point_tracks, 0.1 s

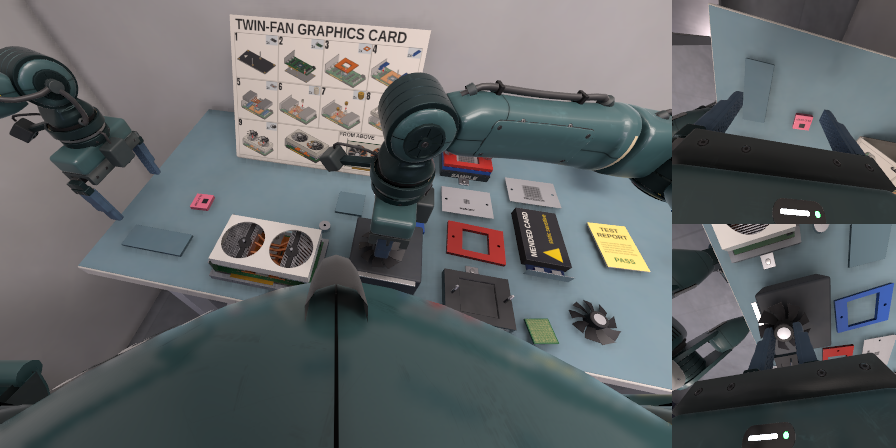R 73 26 420, 0 58 81, 20 -79 57, 26. L -382 -65 519, 0 58 81, 20 -80 57, 108. Base. Head 0 54. Camera 479, 0 -58 -81
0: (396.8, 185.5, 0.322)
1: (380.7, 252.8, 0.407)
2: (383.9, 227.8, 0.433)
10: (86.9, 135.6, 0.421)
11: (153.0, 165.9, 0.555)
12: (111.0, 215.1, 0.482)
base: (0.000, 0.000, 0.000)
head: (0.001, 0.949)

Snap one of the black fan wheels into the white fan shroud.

0: (342.3, 180.7, 0.329)
1: (339.1, 240.6, 0.421)
2: (341.5, 230.0, 0.432)
10: (86.7, 135.4, 0.421)
11: (152.9, 165.8, 0.555)
12: (110.9, 215.0, 0.482)
